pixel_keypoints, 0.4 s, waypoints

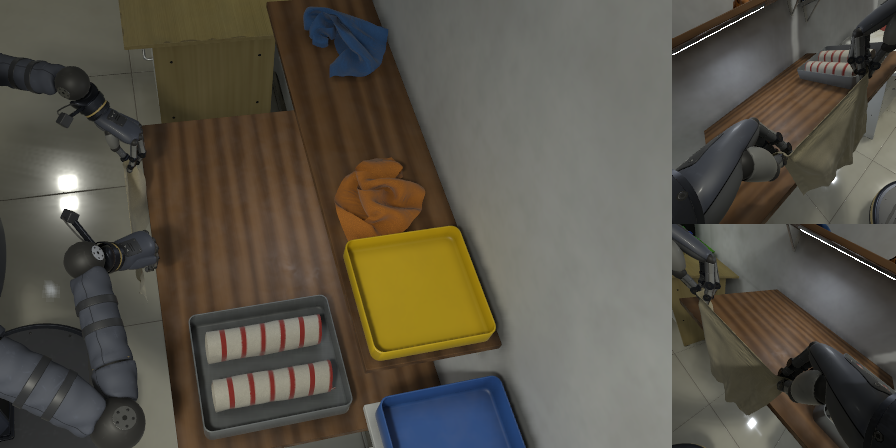R -431 67 1570, -20 31 93, 81 -48 33, 0, tips 14 50 123, 22 55 127, 4 54 126, -12 46 119, -27 49 110. L -489 -140 1695, -8 73 68, -99 -15 4, 0, tips 14 -57 118, 25 -55 126, 3 -52 124, -12 -47 122, -27 -50 109. Base. Camera 2424, 12 -53 -84

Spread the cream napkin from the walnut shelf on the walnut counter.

R311531526310559524318552524t506531482i497476489m500490495r500500500l500501500 L298362522297421521308424521t505483490i494520491m502508496r500500500l500500500 B500500500
